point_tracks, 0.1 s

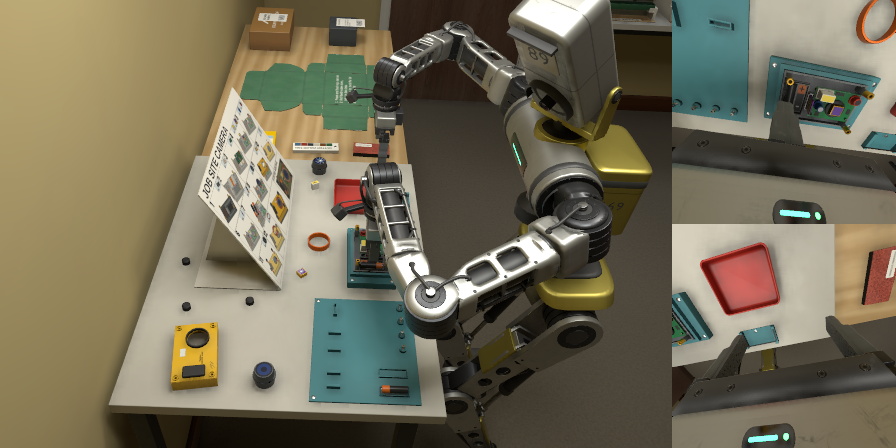R 115 -197 1454, -4 74 67, 2 -67 74, 110. L 83 67 1231, -4 74 67, 6 -67 74, 0. Base. Camera 942, 4 -74 -67
0: (384.5, 105.5, 1.374)
1: (380.8, 161.4, 1.405)
2: (378.8, 132.7, 1.502)
10: (378.0, 212.2, 1.151)
11: (373.2, 250.5, 1.239)
12: (373.0, 256.9, 1.224)
base: (0.000, 0.000, 0.000)

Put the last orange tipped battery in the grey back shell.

0: (384.6, 105.6, 1.373)
1: (380.9, 161.4, 1.405)
2: (378.8, 132.8, 1.502)
10: (381.9, 219.7, 1.113)
11: (377.5, 258.8, 1.201)
12: (375.7, 265.5, 1.186)
